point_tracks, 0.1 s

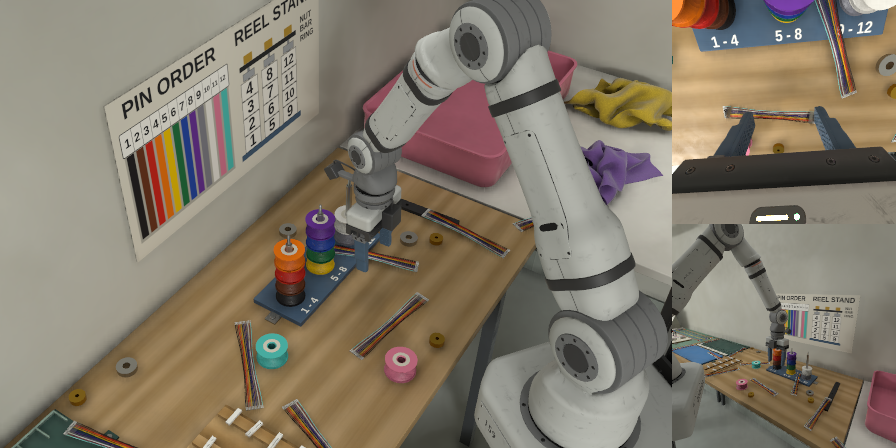R 69 49 1435, 3 77 64, 54 -55 63, 70. Base. Camera 1896, 1 -75 -66
0: (373.3, 197.9, 1.358)
1: (360.0, 265.2, 1.407)
2: (385.9, 236.4, 1.464)
base: (0.000, 0.000, 0.000)

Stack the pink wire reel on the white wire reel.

0: (381.7, 225.4, 1.329)
1: (369.0, 293.6, 1.377)
2: (395.1, 263.1, 1.434)
